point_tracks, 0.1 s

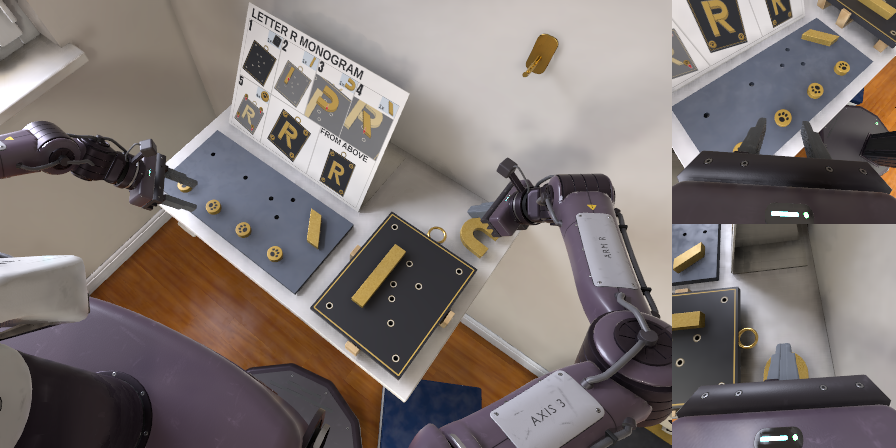R 292 -26 930, -41 5 91, 64 -70 32, 0. L -317 -64 966, 65 27 71, 10 89 -44, 50. Base. Camera 906, -2 -44 -90
0: (519.8, 206.1, 0.821)
1: (472.0, 214.0, 0.927)
2: (477.1, 207.4, 0.933)
10: (135.8, 174.3, 0.881)
11: (188.5, 207.8, 0.951)
12: (189.7, 180.0, 0.981)
base: (0.000, 0.000, 0.000)

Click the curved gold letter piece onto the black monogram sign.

0: (539.4, 224.3, 0.804)
1: (483.4, 236.2, 0.905)
2: (499.7, 216.3, 0.924)
10: (135.8, 174.5, 0.880)
11: (188.6, 208.0, 0.950)
12: (189.9, 180.2, 0.980)
